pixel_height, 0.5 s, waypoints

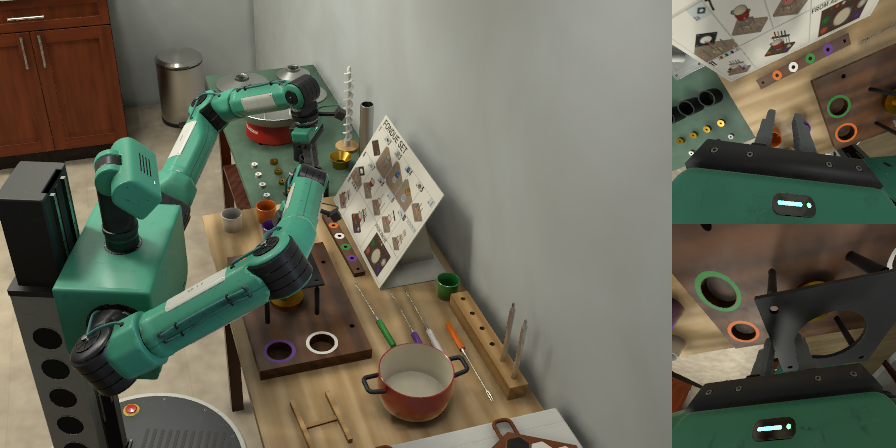R -117 1177 1515, -34 93 -10, 27 0 -96, 29. L -45 1092 1794, 13 99 -4, -30 0 -95, 26. Base. Camera 1309, 1 58 81, 100 -2 0

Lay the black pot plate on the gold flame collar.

R280255123500500500471 L312164216500498499500 B499500500
